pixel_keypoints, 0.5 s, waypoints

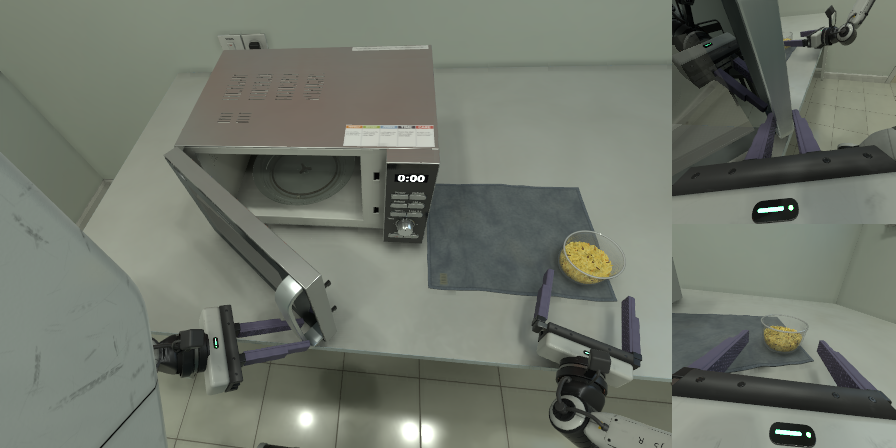R 492 130 687, 46 -68 57, 89 33 -32, 128. L -68 204 644, 86 1 50, 31 77 -55, 32. Camera 741, -9 -56 -83

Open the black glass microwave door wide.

R744676500 L342706485414717478415699452
